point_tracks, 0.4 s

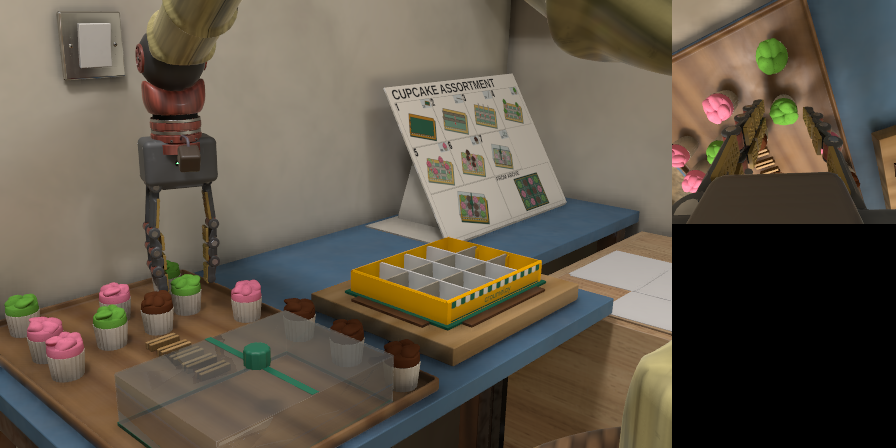R -202 62 977, 0 96 27, 91 -11 39, 52. Camera 393, 0 -96 -28
0: (178.4, 181.2, 0.944)
1: (156.8, 273.0, 0.963)
2: (210.4, 265.5, 0.991)

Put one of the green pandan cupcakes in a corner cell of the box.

0: (178.8, 185.8, 0.945)
1: (157.1, 277.3, 0.964)
2: (210.6, 269.6, 0.992)
